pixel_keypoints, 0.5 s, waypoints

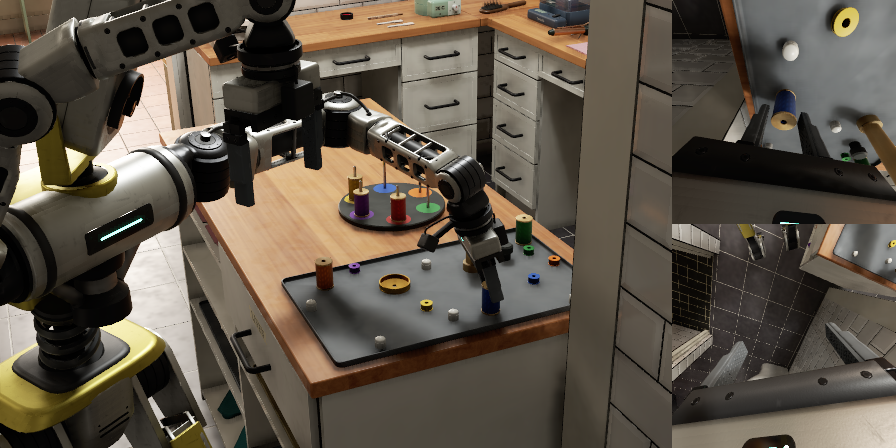R -63 -55 1085, 5 90 43, 60 -37 71, 110. L 259 105 1598, 30 84 45, -15 -42 89, 41. Base. Camera 848, -5 -90 -43

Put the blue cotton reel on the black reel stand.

R435274500 L636496498650577493658596502 B500500500
